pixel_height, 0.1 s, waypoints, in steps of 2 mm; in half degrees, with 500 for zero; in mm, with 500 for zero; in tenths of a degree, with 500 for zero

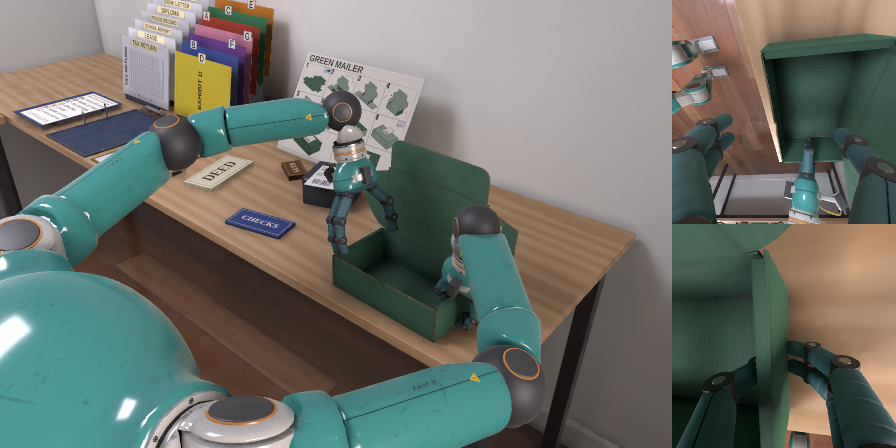R 222 706 865, 2 96 27, 73 17 -67, 4, tips 0 -12 144, 12 9 145, -12 9 145. L 55 587 954, 20 94 -26, 79 0 61, 111, tips 0 65 145, 12 -64 146, -12 -63 147. Base. Camera 1487, 0 51 86, 100 0 0

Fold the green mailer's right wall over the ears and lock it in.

R457313391500500500496t500501500i500499500m500499500 L343229448500500500499t500500500i500500500m500500500 B500500500
